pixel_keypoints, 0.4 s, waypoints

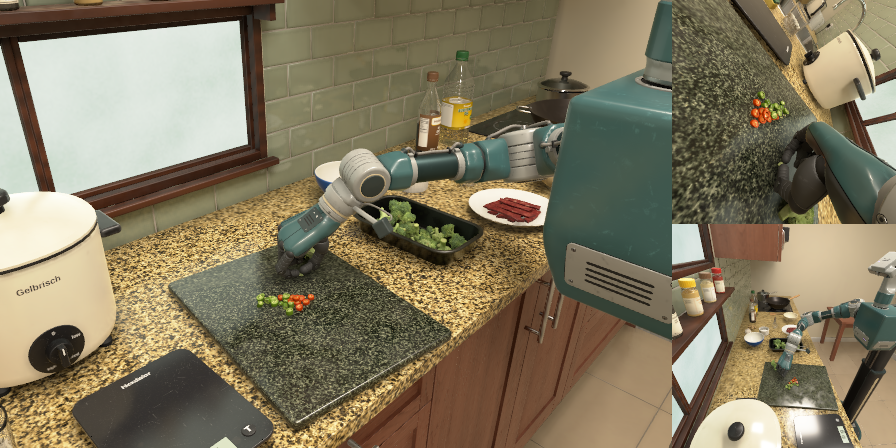R -70 92 974, -18 73 65, -86 21 -47, 0, tips 18 38 106, 19 54 107, 7 44 68, -10 41 61, -21 40 55. Camera 542, 1 -89 -46

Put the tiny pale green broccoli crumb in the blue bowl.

R470492494467563496454569493t501502499i501497499m500501499r500500500l500500499
